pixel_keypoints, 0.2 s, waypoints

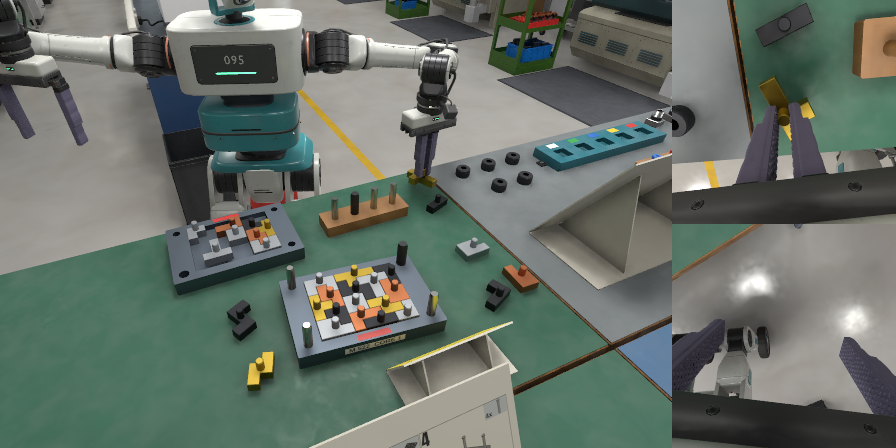R -615 -194 924, 1 78 63, -97 -14 19, 128. L 223 -138 1090, 2 78 63, -90 29 -33, 13. Base. Camera 638, -2 -78 -63

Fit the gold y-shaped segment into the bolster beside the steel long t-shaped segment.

R193285500 L591336479583405483589402479 B500500500
